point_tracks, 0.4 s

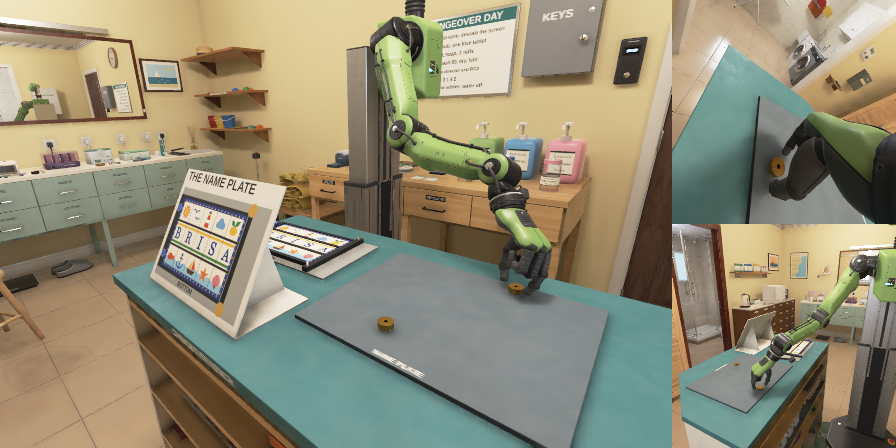R 352 111 681, -18 95 24, 35 29 -89, 26, tips 15 19 125, 15 75 126, 6 43 74, -10 40 66. Base. Camera 367, -3 -95 -32
0: (535.6, 221.1, 0.653)
1: (506.7, 275.2, 0.702)
2: (525.8, 285.4, 0.661)
3: (0.015, 0.019, 0.125)
4: (0.015, 0.075, 0.126)
5: (0.006, 0.043, 0.074)
6: (-0.010, 0.040, 0.066)
base: (0.000, 0.000, 0.000)

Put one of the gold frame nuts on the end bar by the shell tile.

0: (536.5, 221.7, 0.653)
1: (507.6, 275.8, 0.702)
2: (526.6, 286.0, 0.661)
